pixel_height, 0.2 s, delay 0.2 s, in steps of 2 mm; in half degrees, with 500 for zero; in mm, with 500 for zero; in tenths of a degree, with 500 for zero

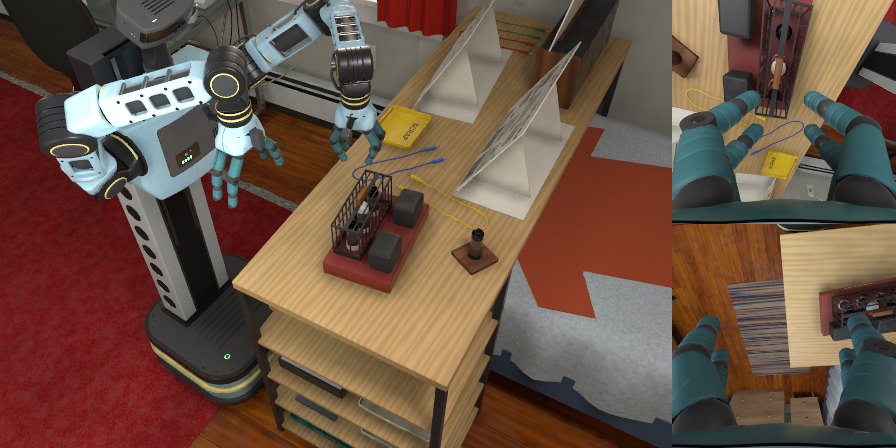R -211 772 854, 0 100 0, 58 0 81, 112, tips 19 -66 131, 19 66 131, -19 66 131, -19 -66 131. L -10 893 1049, -1 100 1, -97 -1 26, 38, tips 19 25 131, 19 -29 132, -19 -29 132, -19 29 132. Base. Camera 1969, -5 73 68, 100 6 0

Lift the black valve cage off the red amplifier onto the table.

R248175599500500500500i500500500m500500500 L363174510499519499477t500493498i500512498m500512498r500488498 B500500500
